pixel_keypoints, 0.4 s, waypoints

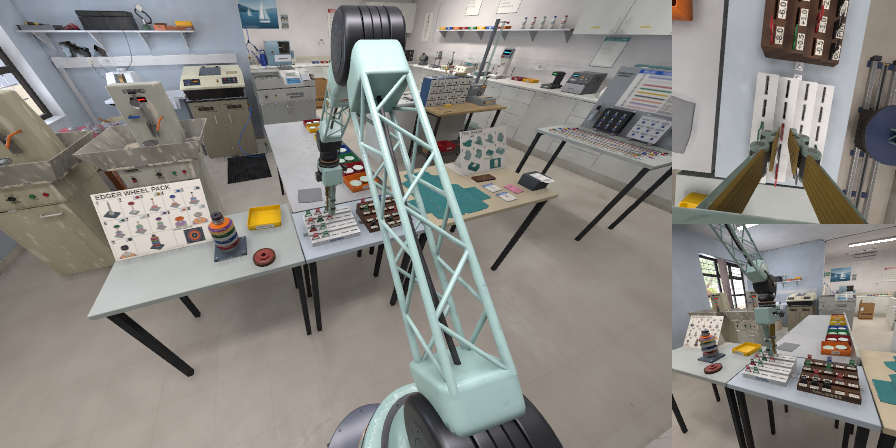R -26 -76 1111, 2 76 65, 32 61 -72, 18. Camera 786, 0 -76 -65

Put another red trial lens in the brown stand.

R492452516492479515494485515
